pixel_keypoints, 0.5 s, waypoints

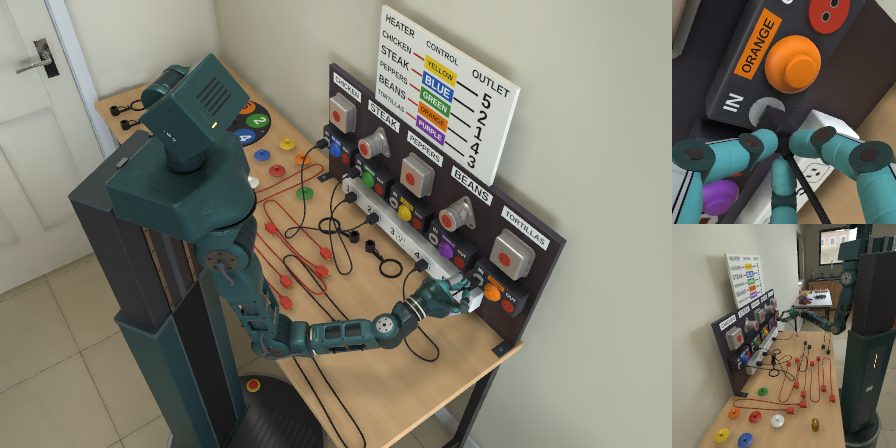R 311 159 1392, 74 -12 66, -33 79 52, 11, tips 0 -14 152, 12 7 152, -12 7 152. Base. Camera 1308, 1 -68 -73

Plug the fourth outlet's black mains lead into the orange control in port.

R600603504632584506628593502t500503498i495497498m505497498 B500500500
